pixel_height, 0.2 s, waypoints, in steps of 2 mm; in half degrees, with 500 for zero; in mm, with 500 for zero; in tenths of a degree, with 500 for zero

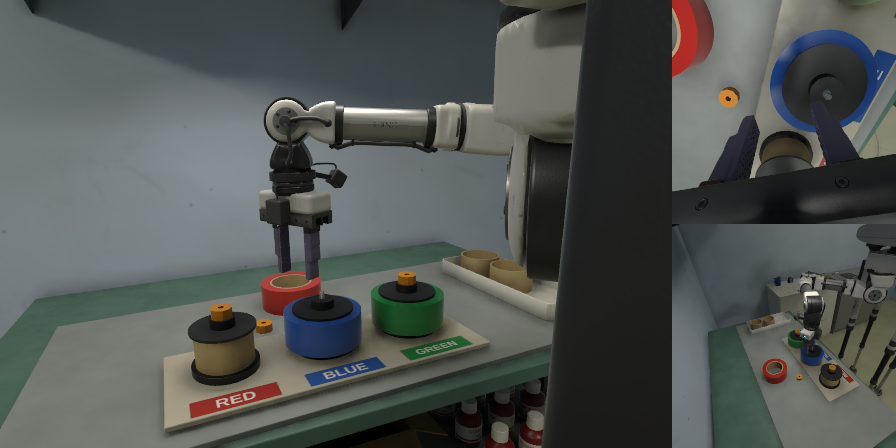R -67 201 637, 0 100 1, 78 0 -63, 50. Base. Camera 1140, -1 21 98, 100 4 0

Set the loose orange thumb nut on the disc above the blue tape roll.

R278275458500457500494 B500500500
